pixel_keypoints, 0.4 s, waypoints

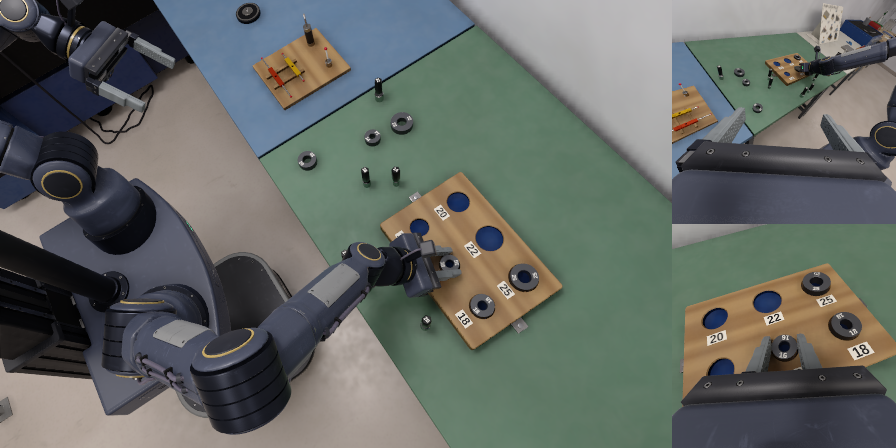R 223 76 897, 82 1 58, 27 88 -39, 37. L -328 -255 818, 88 42 24, -24 81 -53, 110. Base. Camera 925, -13 -37 -92

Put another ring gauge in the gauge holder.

R567560500605532503618581497 L251236500301324500333254500 B500500500
